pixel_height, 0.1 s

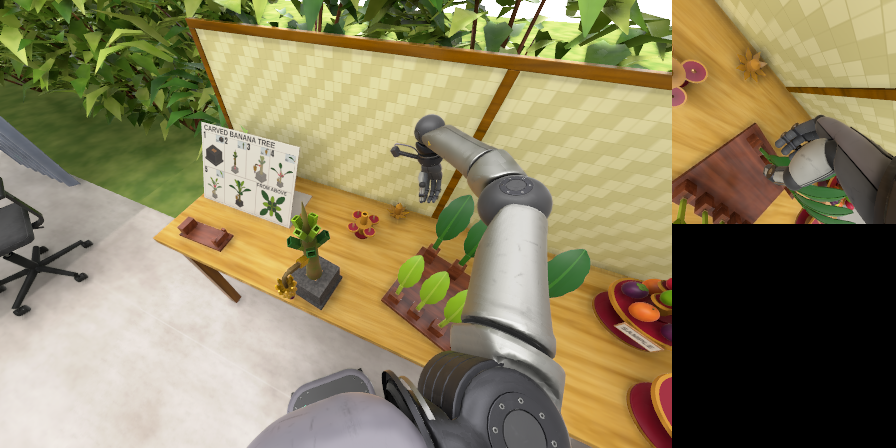R 265 486 476, -11 77 -62, 64 53 55, 25, tips 12 20 104, 18 58 105, 3 58 105, -11 58 102. Base. Camera 743, 0 79 62, 100 0 0

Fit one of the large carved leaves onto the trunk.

R433198240499486498499t500500500i500500500m500500500 B500500500
